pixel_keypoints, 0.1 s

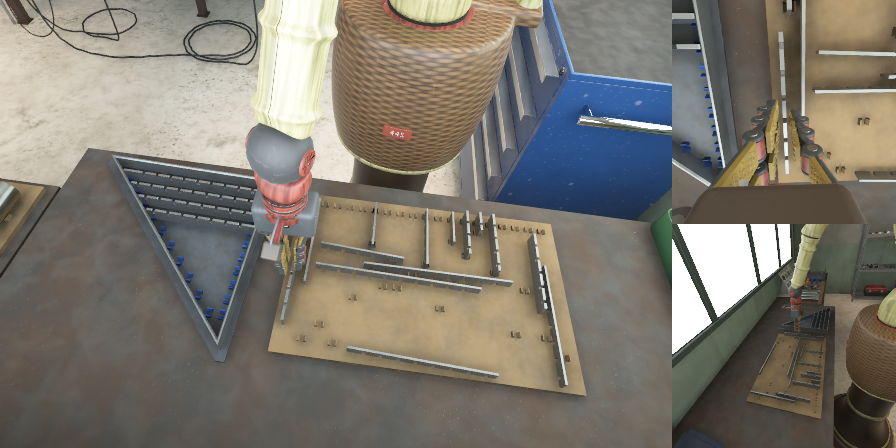R -80 65 727, -4 56 83, 99 13 -4, 12. Camera 714, 4 -56 -83

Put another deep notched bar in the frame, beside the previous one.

R451500502
